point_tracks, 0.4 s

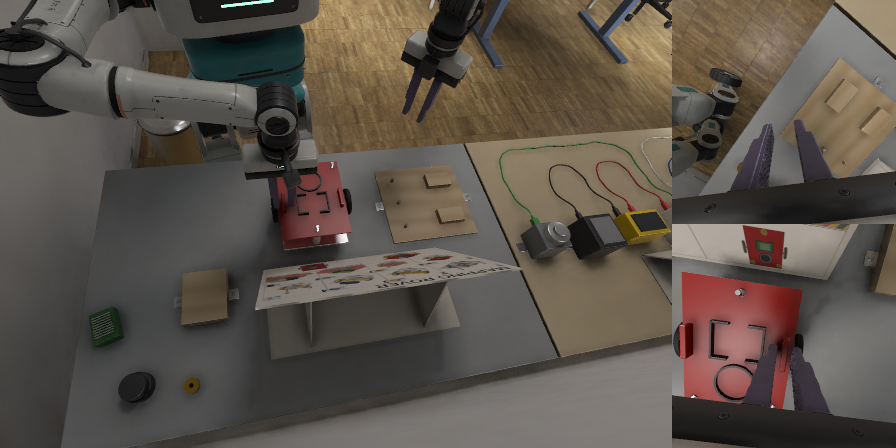R -114 -51 720, -10 46 88, -98 11 -17, 20. L 188 -268 793, -10 47 88, 81 55 -20, 29. Base. Camera 736, 10 -46 -88
0: (280.0, 165.5, 0.614)
1: (291.7, 198.6, 0.723)
2: (273.4, 200.4, 0.717)
10: (431.2, 67.0, 0.688)
11: (422.2, 116.1, 0.788)
12: (404.7, 106.2, 0.798)
base: (0.000, 0.000, 0.000)

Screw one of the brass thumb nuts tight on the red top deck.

0: (253.6, 151.1, 0.566)
1: (270.5, 189.4, 0.674)
2: (250.6, 190.3, 0.668)
10: (401.5, 85.3, 0.713)
11: (399.0, 129.9, 0.815)
12: (377.2, 121.4, 0.821)
